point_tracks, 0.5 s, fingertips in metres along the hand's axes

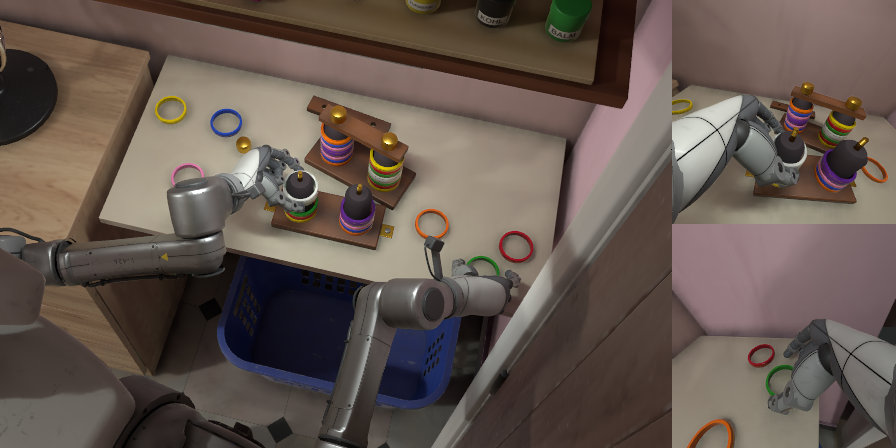R 256 77 1376, 15 -27 95, 96 27 -8, 46, tips 12 8 134, 16 93 135, 7 47 80, -11 44 71. L -65 -65 1370, 68 30 67, 7 88 -47, 37, tips 12 -12 134, 16 -84 135, 7 -47 75, -11 -45 66. Base. Camera 1287, 2 -45 -89
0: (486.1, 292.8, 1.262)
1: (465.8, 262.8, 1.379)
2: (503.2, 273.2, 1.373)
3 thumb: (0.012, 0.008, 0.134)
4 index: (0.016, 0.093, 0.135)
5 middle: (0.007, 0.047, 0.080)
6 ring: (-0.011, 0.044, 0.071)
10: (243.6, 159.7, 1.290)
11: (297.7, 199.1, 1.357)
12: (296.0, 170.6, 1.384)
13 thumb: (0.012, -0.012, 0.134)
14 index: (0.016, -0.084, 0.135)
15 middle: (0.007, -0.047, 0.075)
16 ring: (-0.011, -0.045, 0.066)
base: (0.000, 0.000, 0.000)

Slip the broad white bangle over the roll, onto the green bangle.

3 thumb: (0.012, 0.009, 0.134)
10: (245.0, 169.7, 1.318)
11: (297.9, 204.0, 1.388)
12: (296.6, 183.2, 1.408)
13 thumb: (0.012, -0.015, 0.134)
14 index: (0.017, -0.082, 0.135)
15 middle: (0.007, -0.047, 0.076)
